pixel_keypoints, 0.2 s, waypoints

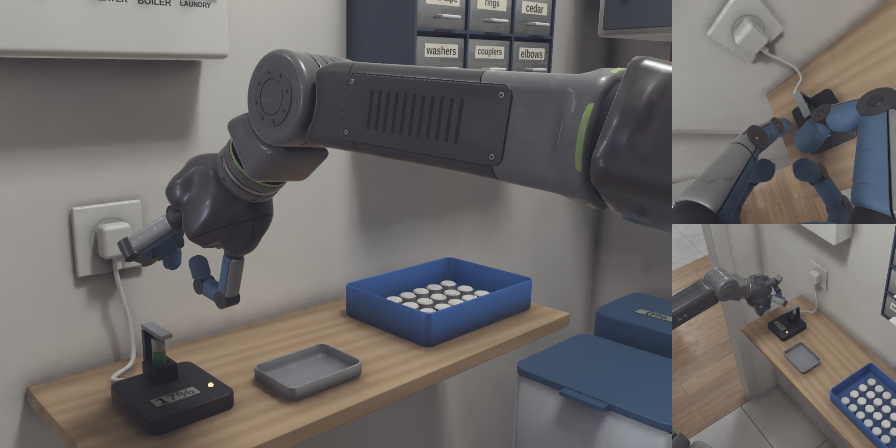R -163 36 673, -57 52 64, 48 84 -25, 7, tips 0 0 147, 23 0 108, 0 23 108, -23 0 108. Camera 1229, 0 -98 -22

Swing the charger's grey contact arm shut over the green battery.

done
